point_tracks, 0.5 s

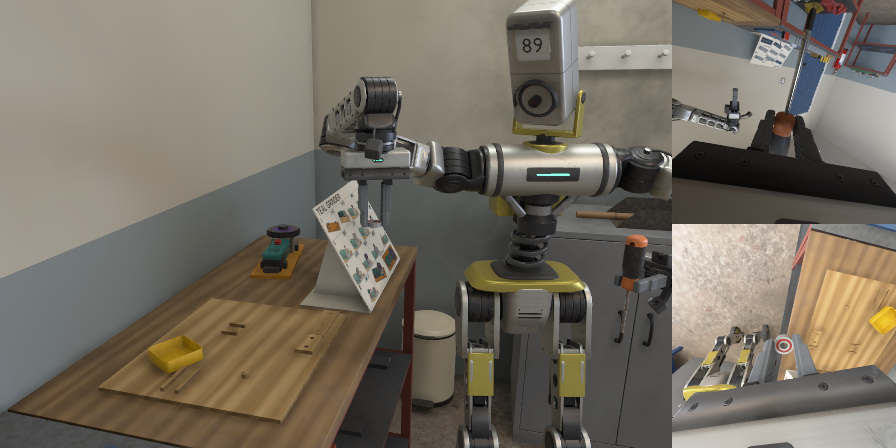R 67 -9 928, 0 96 27, -99 4 -12, 25. L 532 106 963, -89 13 -44, 46 24 -85, 26. Base. Camera 584, -1 -96 -27
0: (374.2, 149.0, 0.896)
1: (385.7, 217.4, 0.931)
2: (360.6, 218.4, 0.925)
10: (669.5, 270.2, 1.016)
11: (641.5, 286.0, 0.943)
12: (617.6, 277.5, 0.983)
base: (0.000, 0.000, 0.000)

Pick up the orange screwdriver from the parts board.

0: (373.4, 149.0, 0.897)
1: (378.1, 217.6, 0.930)
2: (366.8, 218.0, 0.928)
10: (669.0, 270.2, 1.015)
11: (634.1, 283.7, 0.953)
12: (623.3, 279.8, 0.971)
base: (-0.037, -0.001, 0.045)
